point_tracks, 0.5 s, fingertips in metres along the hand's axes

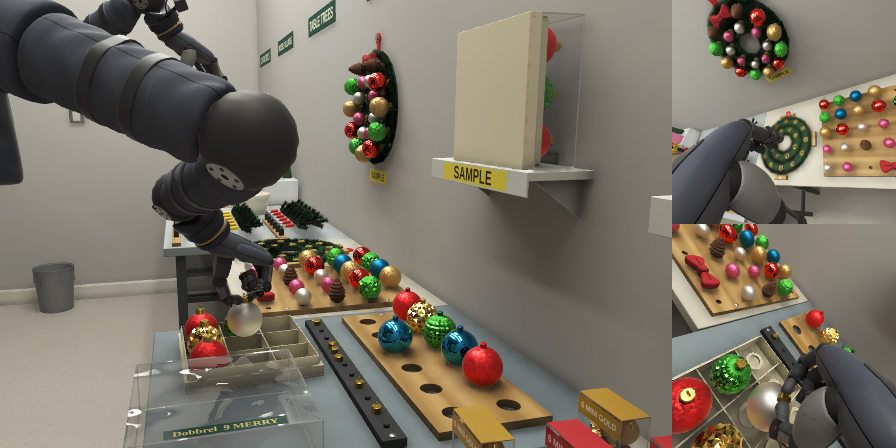R -147 132 946, 4 98 20, 76 -16 62, 2, tips 18 33 106, 18 58 108, 7 43 69, -10 41 61, -22 40 55. L -292 -276 1256, 0 98 17, -73 12 -68, 96, tips 15 12 123, 21 -106 124, 4 -106 125, -13 -107 122, -28 -104 102. Base. Camera 377, 0 -98 -18
0: (239.4, 232.0, 0.921)
1: (239.0, 305.7, 0.939)
2: (250.7, 302.3, 0.953)
3 thumb: (0.018, 0.033, 0.106)
4 index: (0.018, 0.058, 0.108)
5 middle: (0.007, 0.043, 0.069)
6 ring: (-0.010, 0.041, 0.061)
7 little: (-0.022, 0.040, 0.055)
10: (197.5, 37.4, 1.235)
11: (175.3, 94.4, 1.217)
12: (222.8, 95.9, 1.295)
13 thumb: (0.015, 0.012, 0.123)
14 index: (0.021, -0.106, 0.124)
15 middle: (0.004, -0.106, 0.125)
16 ring: (-0.013, -0.107, 0.122)
17 little: (-0.028, -0.104, 0.102)
base: (0.000, 0.000, 0.000)

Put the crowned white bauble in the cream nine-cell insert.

0: (240.2, 248.8, 0.927)
1: (240.1, 321.7, 0.944)
2: (250.6, 318.5, 0.957)
3 thumb: (0.018, 0.035, 0.105)
4 index: (0.019, 0.055, 0.106)
5 middle: (0.006, 0.043, 0.069)
7 little: (-0.021, 0.040, 0.056)
10: (197.3, 37.3, 1.235)
11: (175.2, 94.3, 1.217)
12: (222.7, 95.8, 1.295)
